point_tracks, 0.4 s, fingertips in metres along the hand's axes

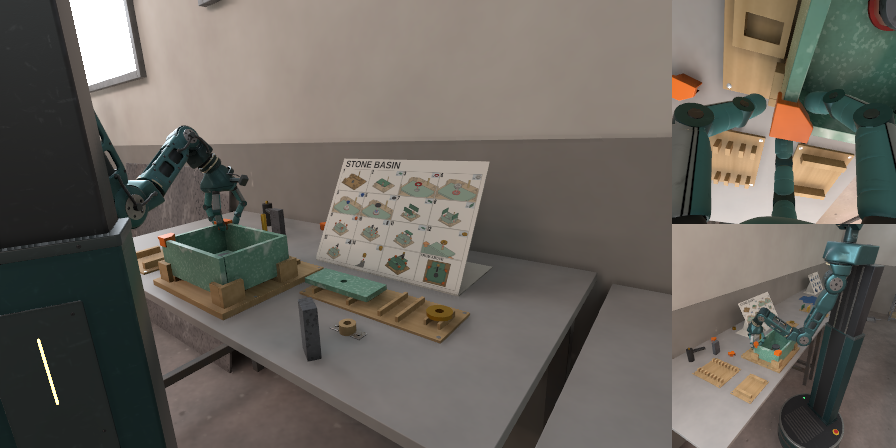R -310 -4 1097, 9 96 27, -84 21 -49, 42, tips 0 -27 152, 26 15 152, -26 15 152. Base. Camera 383, -7 -96 -26
0: (217.0, 179.1, 1.065)
1: (234.9, 219.3, 1.112)
2: (213.3, 224.0, 1.082)
3 thumb: (0.000, -0.027, 0.152)
4 index: (0.026, 0.015, 0.152)
5 middle: (-0.026, 0.015, 0.152)
base: (0.000, 0.000, 0.000)

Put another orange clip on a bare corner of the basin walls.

0: (216.6, 175.9, 1.063)
1: (235.5, 216.0, 1.112)
2: (211.8, 221.1, 1.078)
3 thumb: (0.000, -0.032, 0.152)
4 index: (0.028, 0.016, 0.152)
5 middle: (-0.027, 0.016, 0.153)
